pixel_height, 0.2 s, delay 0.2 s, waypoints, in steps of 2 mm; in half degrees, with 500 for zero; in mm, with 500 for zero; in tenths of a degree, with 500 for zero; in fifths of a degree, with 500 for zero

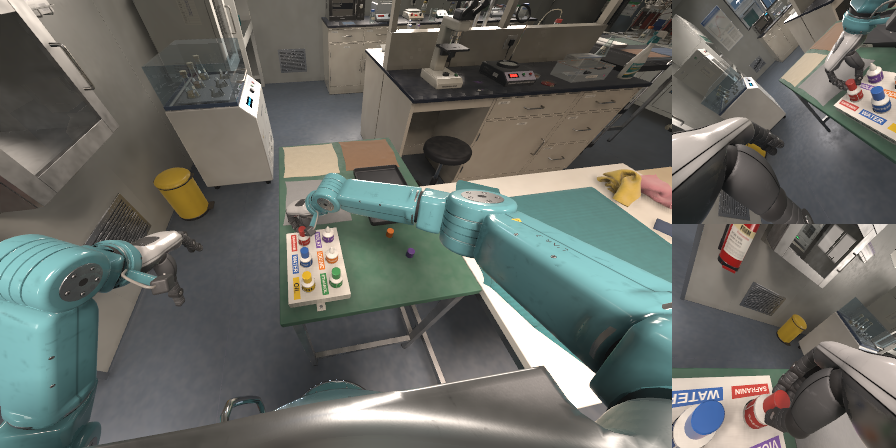R -103 534 425, 0 100 0, -81 0 58, 14, tips 14 29 124, 20 59 126, 4 57 124. L -298 406 217, 0 100 0, 14 0 -99, 96, tips 15 12 123, 21 -106 124, 4 -106 125. Base. Head -8 50. Camera 1426, 0 77 64, 100 0 0

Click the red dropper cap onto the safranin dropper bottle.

R301229445500500500486t500503499i500498499m500499500 L187270510 B500500500 E499500
